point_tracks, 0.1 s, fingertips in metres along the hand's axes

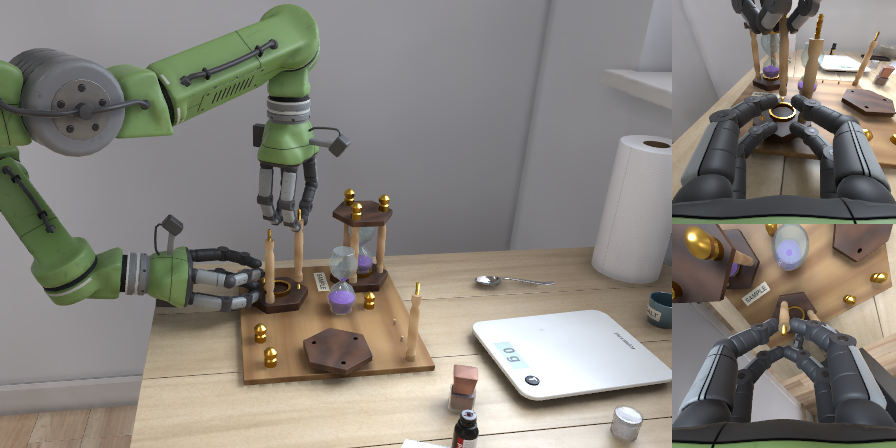R -71 -9 916, -4 91 41, -36 37 -85, 8, tips 19 -11 146, 18 13 146, -18 4 146, -18 -6 146. L -126 83 926, 94 8 32, 27 40 -88, 13, tips 18 15 146, 18 -15 146, -18 -15 147, -18 15 147. Base. Camera 506, 4 -91 -41
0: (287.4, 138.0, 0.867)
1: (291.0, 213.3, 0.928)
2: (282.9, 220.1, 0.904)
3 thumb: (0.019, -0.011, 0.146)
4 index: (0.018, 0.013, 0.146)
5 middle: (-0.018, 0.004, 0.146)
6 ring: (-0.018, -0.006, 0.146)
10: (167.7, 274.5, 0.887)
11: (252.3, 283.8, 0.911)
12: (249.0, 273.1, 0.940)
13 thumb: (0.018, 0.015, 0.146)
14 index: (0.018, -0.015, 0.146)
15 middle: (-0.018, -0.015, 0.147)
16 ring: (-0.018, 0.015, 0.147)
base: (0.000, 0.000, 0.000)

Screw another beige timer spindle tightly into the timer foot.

0: (288.4, 139.6, 0.868)
1: (290.8, 215.6, 0.926)
2: (285.0, 220.5, 0.909)
3 thumb: (0.019, -0.001, 0.142)
4 index: (0.018, -0.003, 0.140)
5 middle: (-0.018, -0.011, 0.138)
6 ring: (-0.018, 0.008, 0.139)
10: (167.5, 277.8, 0.893)
11: (251.3, 288.3, 0.918)
12: (247.9, 277.4, 0.948)
14 index: (0.018, -0.015, 0.147)
15 middle: (-0.018, -0.019, 0.148)
16 ring: (-0.018, 0.017, 0.146)
